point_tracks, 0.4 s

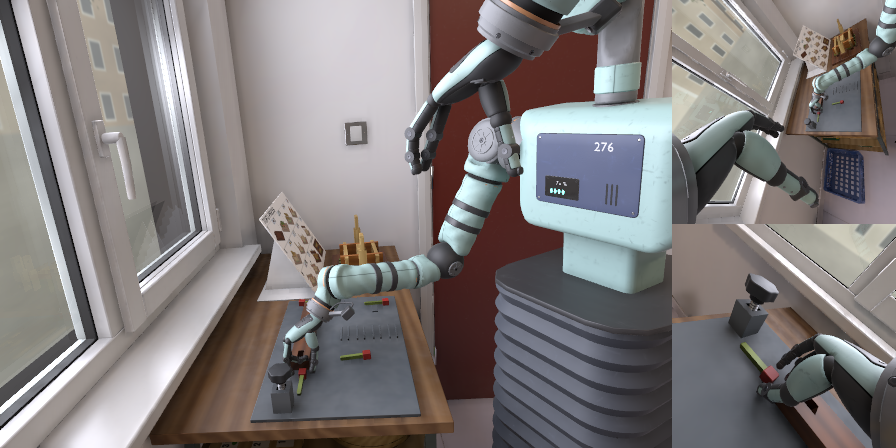R -76 313 897, 6 100 4, -97 7 -25, 13, tips 22 17 105, 17 60 106, 5 26 82. L 129 -60 415, 8 96 27, 71 13 -69, 81, tips 13 10 103, 18 -89 104, 3 -90 105. Base. Camera 557, -8 -96 -27
0: (296.3, 312.4, 0.892)
1: (307.4, 365.9, 0.901)
2: (292.2, 368.3, 0.892)
3: (0.022, 0.017, 0.105)
4: (0.017, 0.060, 0.106)
5: (0.005, 0.026, 0.082)
10: (463.4, 34.1, 0.383)
11: (513.5, 165.1, 0.381)
12: (420.1, 161.8, 0.450)
13: (0.013, 0.010, 0.103)
14: (0.018, -0.089, 0.104)
15: (0.003, -0.090, 0.105)
base: (0.000, 0.000, 0.000)

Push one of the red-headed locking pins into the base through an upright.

0: (296.8, 313.9, 0.894)
1: (307.9, 367.3, 0.903)
2: (292.9, 369.7, 0.894)
3: (0.023, 0.017, 0.105)
5: (0.005, 0.024, 0.079)
10: (463.0, 34.4, 0.384)
11: (513.2, 165.3, 0.381)
12: (419.9, 162.0, 0.450)
